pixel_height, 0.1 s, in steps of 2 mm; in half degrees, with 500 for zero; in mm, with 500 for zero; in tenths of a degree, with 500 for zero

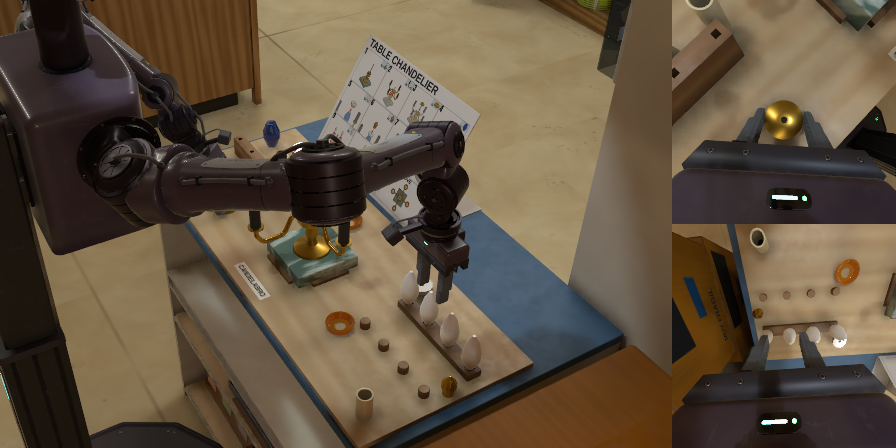R 174 1013 1099, 0 100 0, -52 0 86, 43. L -235 1194 1571, 44 88 -15, -34 0 -94, 54. Base. Camera 2022, 1 62 78, 100 -1 0

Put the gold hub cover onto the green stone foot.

R432286505 L224200414500500500506 B500500500
